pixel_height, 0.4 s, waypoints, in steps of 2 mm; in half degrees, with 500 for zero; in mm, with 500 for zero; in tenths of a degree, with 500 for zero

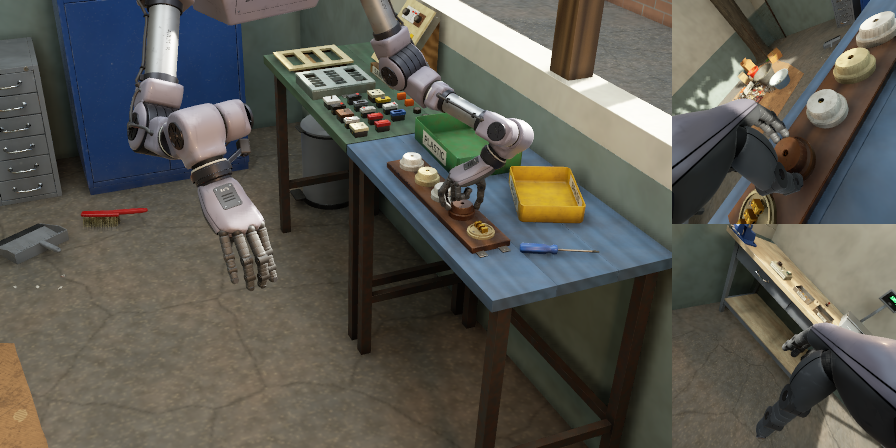R -146 734 1138, 0 100 0, 62 0 -79, 96, tips 15 -12 123, 26 105 124, 5 106 125, -16 106 122, -40 102 103. L 309 1011 1827, 0 100 0, 100 0 -8, 55, tips 15 -12 124, 24 -81 125, 5 -82 125, -11 -40 66, -27 -37 59. Base. Camera 1820, 0 50 86, 100 0 0

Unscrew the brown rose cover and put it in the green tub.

L461203404500500500477t500491499i500507499m500507500r500500500l500500500 B500500500
